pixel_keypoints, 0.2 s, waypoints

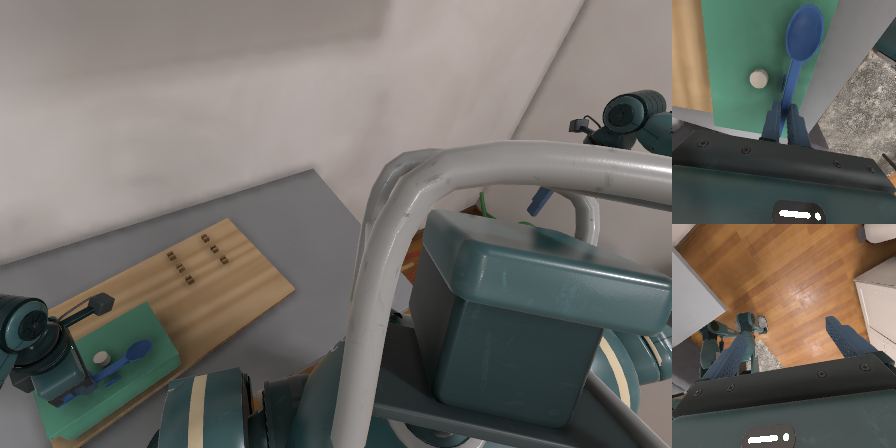R 452 -37 695, -9 67 74, 97 -12 22, 110. L -404 255 553, -8 68 73, 68 58 -46, 11. Base. Camera 725, 9 -67 -74

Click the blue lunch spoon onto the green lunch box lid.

R758400500 L212690503253742507249727498 B500500500
